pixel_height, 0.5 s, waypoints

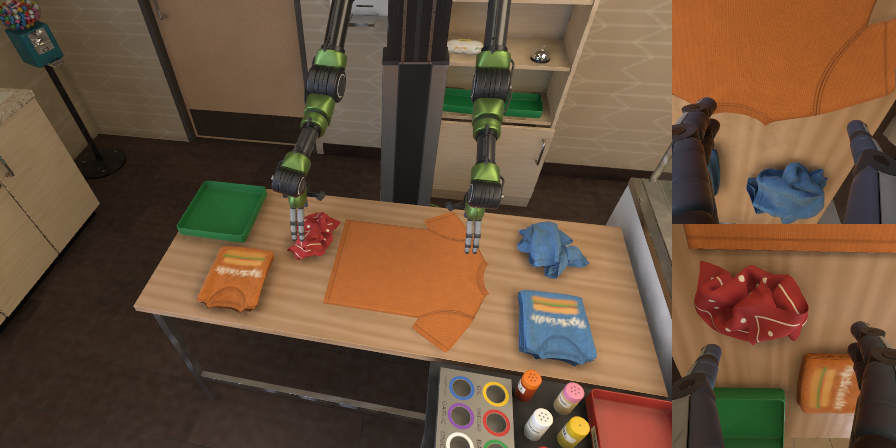R -170 1034 993, 0 100 0, -10 0 -99, 126, tips 0 -75 146, 12 74 147, -12 74 147. L 354 1065 943, 0 100 0, 10 0 99, 126, tips 0 75 145, 12 -74 147, -12 -74 147. Base. Camera 1190, -4 73 68, 100 6 0

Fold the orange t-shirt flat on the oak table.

R301218157 L468229126 B518500491
